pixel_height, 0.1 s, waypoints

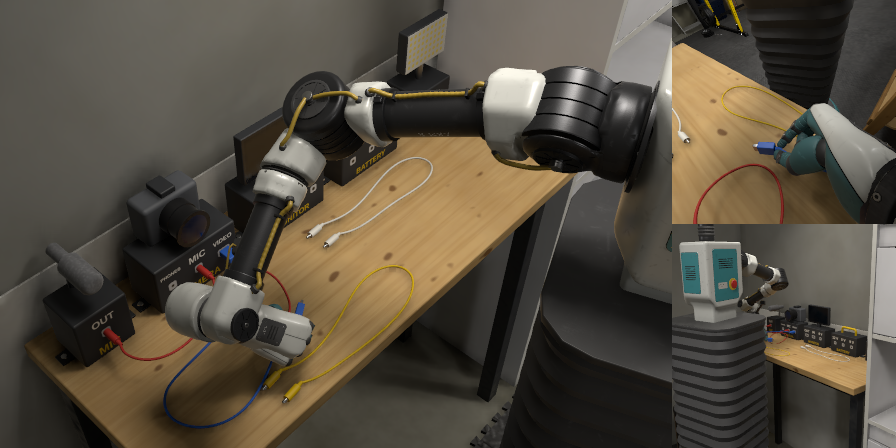R -56 979 794, 10 74 66, 93 17 -33, 0, tips 15 39 124, 16 56 125, 7 44 67, -10 42 59, -21 40 54. Base. Camera 1018, 1 69 72, 100 -1 0

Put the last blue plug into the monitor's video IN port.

R291324042502494508501t500506498i501495498m500500500r500500500l500500500 B500500501
